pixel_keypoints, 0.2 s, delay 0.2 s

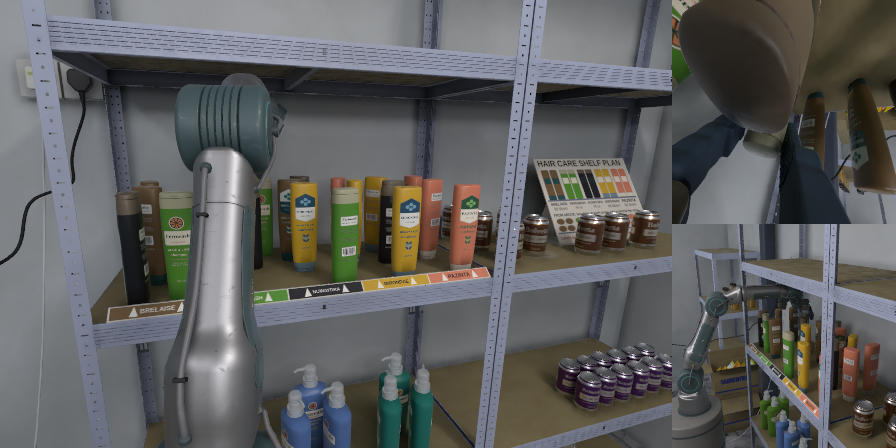R -310 -85 924, -62 64 45, -41 23 -88, 46. Base. Camera 1333, 1 -98 -22

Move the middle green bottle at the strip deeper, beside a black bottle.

R402394495386441496367447495 B500500500
